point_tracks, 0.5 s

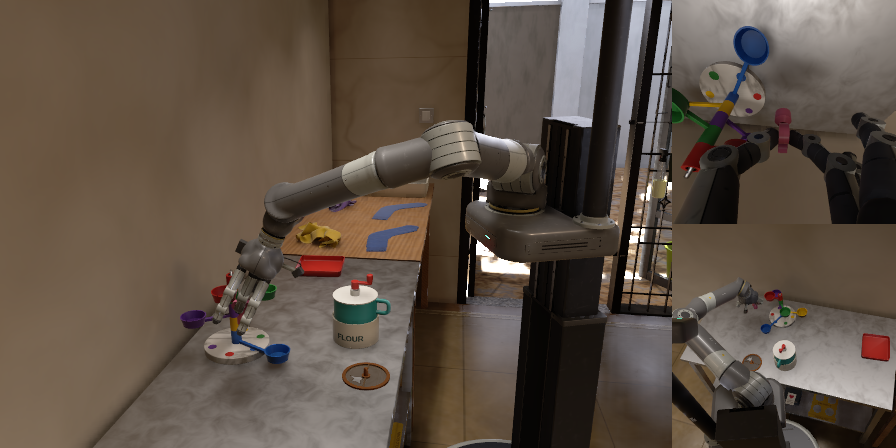R -227 193 1384, -41 85 32, -12 30 -95, 7, tips 0 -17 175, 30 96 175, 0 13 177, -30 95 176. Base. Camera 802, -2 -95 -30
0: (259.5, 261.5, 1.346)
1: (242.9, 300.4, 1.397)
2: (239.8, 305.1, 1.372)
3: (0.000, -0.017, 0.175)
4: (0.030, 0.096, 0.175)
5: (0.000, 0.013, 0.177)
6: (-0.030, 0.095, 0.176)
base: (0.000, 0.000, 0.000)

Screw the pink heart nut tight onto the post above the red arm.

0: (255.6, 209.3, 1.424)
1: (237.5, 252.0, 1.447)
2: (239.4, 254.5, 1.429)
3: (0.000, -0.009, 0.172)
4: (0.030, 0.095, 0.176)
5: (0.000, 0.000, 0.172)
6: (-0.030, 0.095, 0.175)
